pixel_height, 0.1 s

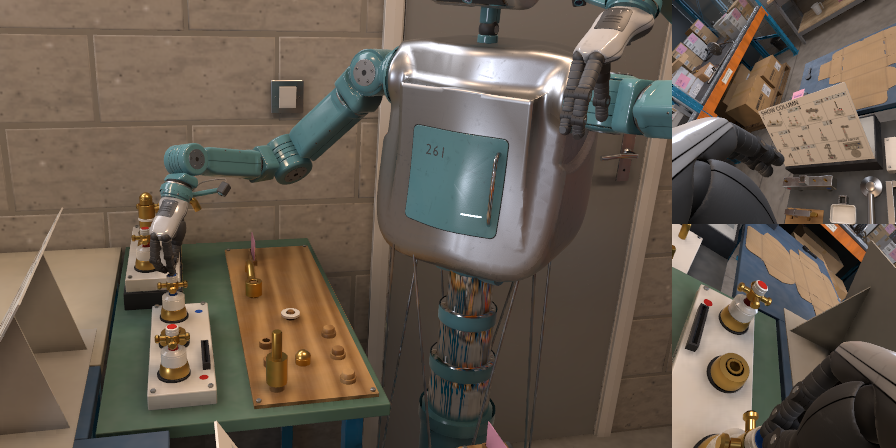R -312 565 1289, -1 100 0, -30 0 -95, 0, tips 14 42 124, 21 49 125, 4 48 123. L 320 165 877, 0 100 0, 61 0 79, 96, tips 15 12 123, 21 -106 124, 4 -106 125. Base. Camera 696, 1 34 94, 100 -3 0

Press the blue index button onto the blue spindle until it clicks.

R169275115501500499501t504524489i499485492m501495497 L583118530500500500500 B500500500
